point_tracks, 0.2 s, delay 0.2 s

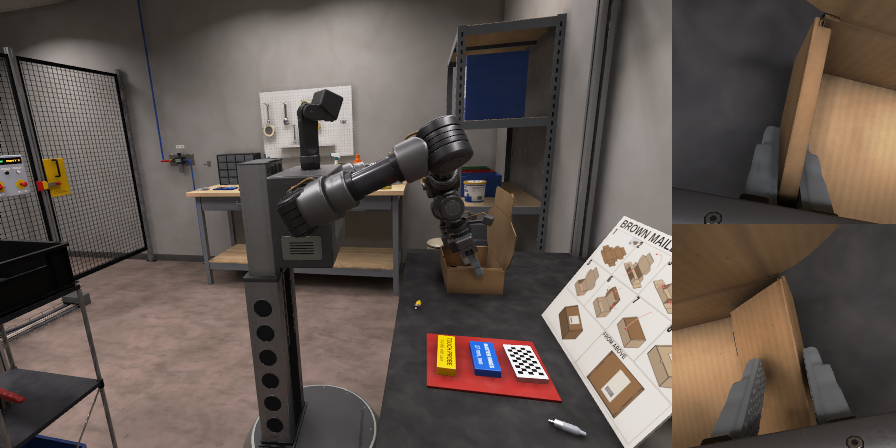R 415 131 1066, 47 87 17, -19 29 -94, 32. L 459 127 1287, 45 88 14, -19 25 -95, 9. Base. Camera 476, -5 -97 -24
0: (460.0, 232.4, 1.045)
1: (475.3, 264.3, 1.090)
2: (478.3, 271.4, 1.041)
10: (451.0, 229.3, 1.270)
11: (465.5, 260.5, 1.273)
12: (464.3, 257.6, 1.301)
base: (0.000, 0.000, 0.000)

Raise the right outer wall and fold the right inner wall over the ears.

0: (459.6, 246.2, 1.062)
1: (475.3, 279.0, 1.095)
2: (477.4, 283.9, 1.061)
10: (451.1, 230.5, 1.271)
11: (465.7, 261.1, 1.278)
12: (464.8, 259.1, 1.298)
